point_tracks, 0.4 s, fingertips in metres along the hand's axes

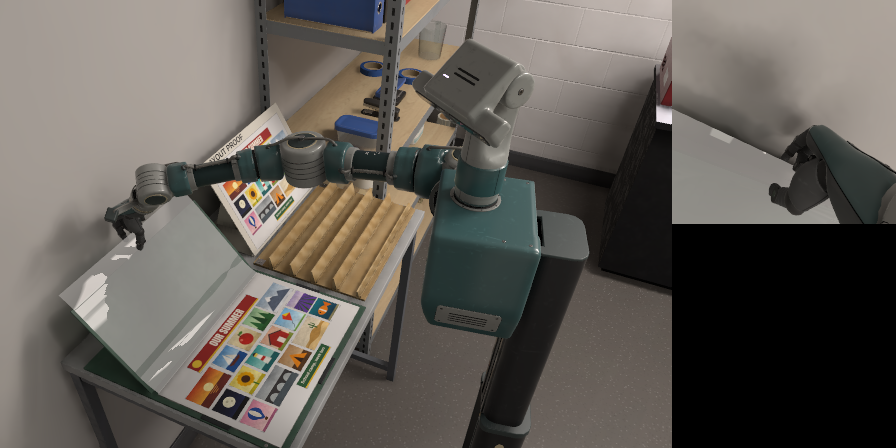R -481 41 1348, -3 78 62, -83 -36 42, 20, tips 15 23 124, 15 71 125, 6 44 74, -10 40 66, -21 39 59. Base. Camera 1084, 3 -78 -62
0: (120.5, 199.1, 1.274)
1: (136.9, 243.4, 1.340)
2: (125.4, 237.2, 1.357)
3 thumb: (0.015, 0.023, 0.124)
4 index: (0.015, 0.071, 0.125)
5 middle: (0.006, 0.044, 0.074)
6 ring: (-0.010, 0.040, 0.066)
7 little: (-0.021, 0.039, 0.059)
base: (0.000, 0.000, 0.000)

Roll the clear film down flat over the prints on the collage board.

0: (121.8, 201.9, 1.276)
1: (138.2, 245.8, 1.343)
2: (126.7, 239.5, 1.360)
3 thumb: (0.015, 0.022, 0.124)
5 middle: (0.006, 0.044, 0.073)
6 ring: (-0.010, 0.040, 0.065)
